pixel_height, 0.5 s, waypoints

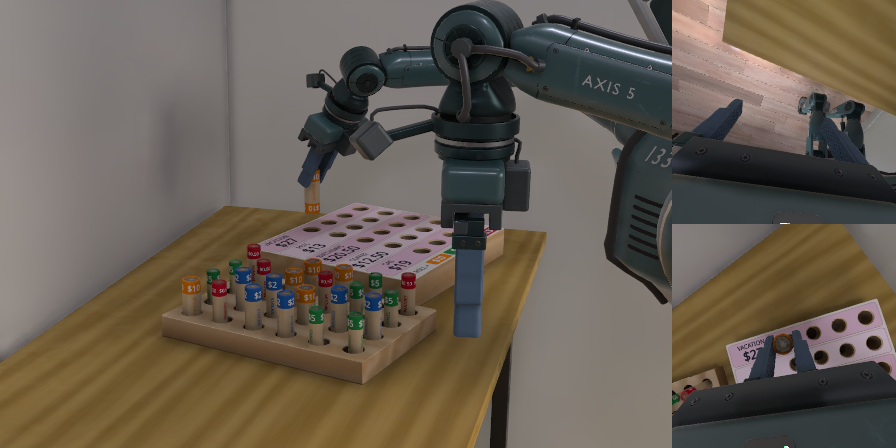R -37 445 1781, -38 88 30, 61 0 79, 24. L 111 318 873, 0 100 0, 13 0 99, 110. Base. Camera 583, 0 28 96, 100 0 0

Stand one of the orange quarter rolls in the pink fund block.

R311180130500500500476 L468294264 B500500500
